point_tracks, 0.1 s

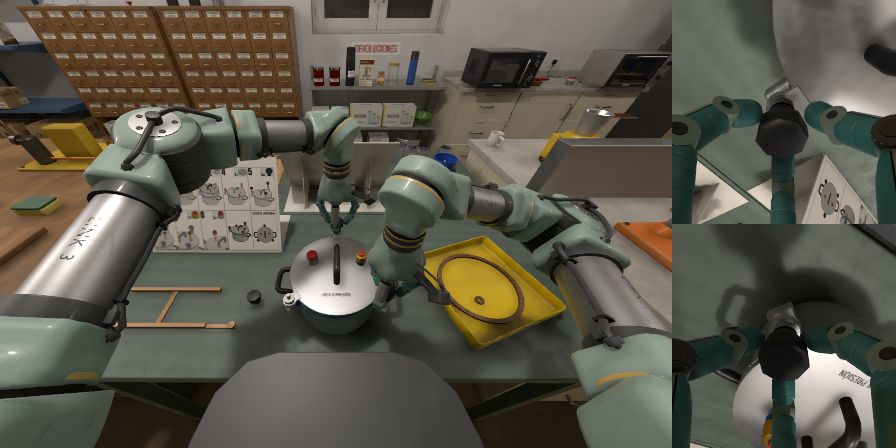R 102 134 449, 0 74 68, -100 -2 2, 35, tips 0 -26 146, 21 13 146, -22 12 146. L 2 -4 600, 0 74 68, -9 67 -73, 35, tips 0 25 146, 23 -12 146, -22 -13 146. Base. Head 0 42. Camera 569, 0 -74 -68
0: (397.3, 250.8, 0.368)
1: (399.7, 290.2, 0.448)
2: (372.3, 289.5, 0.449)
3: (0.000, -0.026, 0.146)
4: (0.021, 0.013, 0.146)
5: (-0.022, 0.012, 0.146)
10: (335.8, 183.2, 0.519)
11: (334.9, 228.7, 0.580)
12: (336.6, 214.9, 0.621)
13: (0.000, 0.025, 0.146)
14: (0.023, -0.012, 0.146)
15: (-0.022, -0.013, 0.146)
base: (0.000, 0.000, 0.000)
head: (0.000, 0.738)

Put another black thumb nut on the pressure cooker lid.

0: (397.4, 250.6, 0.368)
1: (398.5, 283.2, 0.460)
2: (372.7, 296.6, 0.438)
3: (0.000, -0.030, 0.146)
4: (0.027, 0.015, 0.146)
5: (-0.027, 0.015, 0.147)
10: (335.9, 183.1, 0.519)
11: (341.2, 229.0, 0.579)
12: (331.0, 214.5, 0.622)
13: (0.000, 0.030, 0.146)
14: (0.027, -0.015, 0.146)
15: (-0.026, -0.015, 0.146)
head: (-0.001, 0.739)
